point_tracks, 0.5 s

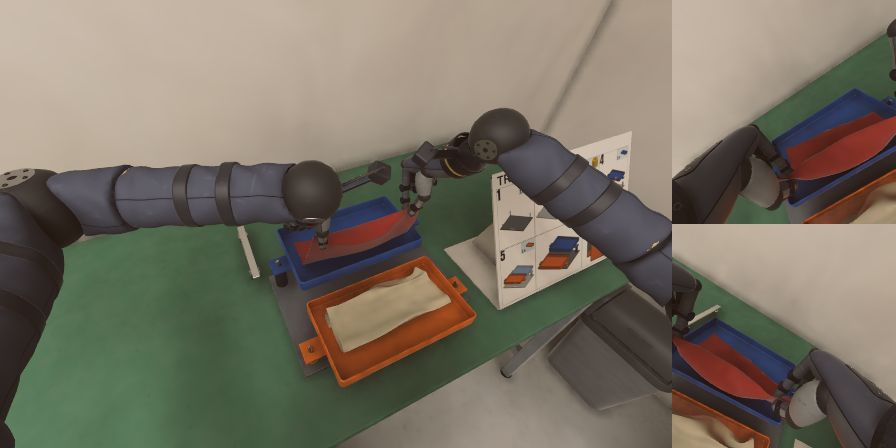R 140 -38 607, -12 74 66, -40 -64 65, 0, tips 14 31 124, 19 45 124, 6 45 63, -10 43 56, -22 42 51. L -34 22 576, 12 67 73, 40 64 -65, 1, tips 15 -26 124, 19 -40 122, 7 -45 63, -10 -43 56, -22 -42 51. Base. Head 3 45. Camera 615, 0 -71 -71
0: (425.2, 149.0, 0.528)
1: (409.2, 207.0, 0.601)
2: (403.6, 200.9, 0.614)
3: (0.014, 0.031, 0.124)
4: (0.019, 0.045, 0.124)
5: (0.006, 0.045, 0.063)
6: (-0.010, 0.043, 0.056)
7: (-0.022, 0.042, 0.051)
10: (304.7, 185.6, 0.488)
11: (319.0, 238.4, 0.569)
12: (314.8, 230.8, 0.583)
13: (0.015, -0.026, 0.124)
14: (0.019, -0.040, 0.122)
15: (0.007, -0.045, 0.063)
16: (-0.010, -0.043, 0.056)
17: (-0.022, -0.042, 0.051)
base: (0.000, 0.000, 0.000)
head: (0.053, 0.785)

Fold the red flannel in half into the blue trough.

0: (409.8, 105.1, 0.530)
1: (395.7, 168.1, 0.603)
2: (390.5, 162.8, 0.616)
3: (0.016, 0.047, 0.119)
4: (0.020, 0.032, 0.117)
6: (-0.010, 0.043, 0.055)
10: (288.6, 138.6, 0.487)
11: (305.1, 197.9, 0.568)
12: (301.5, 191.7, 0.581)
13: (0.017, -0.042, 0.120)
14: (0.020, -0.030, 0.117)
16: (-0.011, -0.043, 0.056)
17: (-0.022, -0.041, 0.051)
